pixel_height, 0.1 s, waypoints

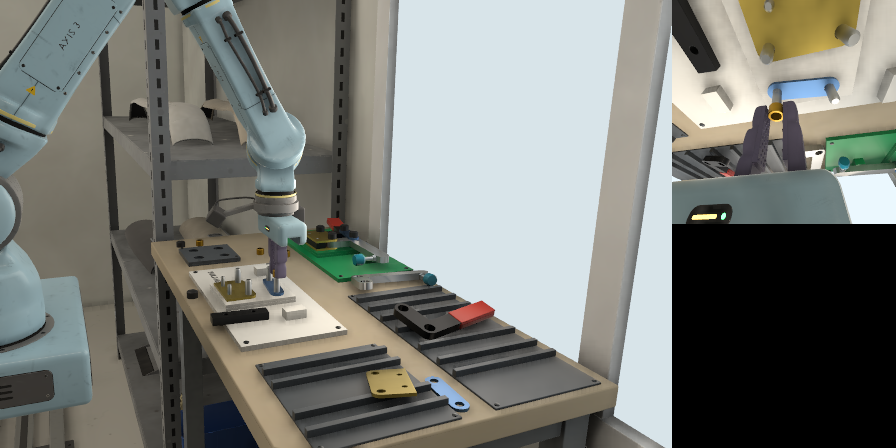R -87 299 925, 1 100 0, -42 1 91, 14. Base. Camera 352, 1 24 97, 100 -3 0

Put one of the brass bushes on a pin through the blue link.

R275269048500500501486 B500500500
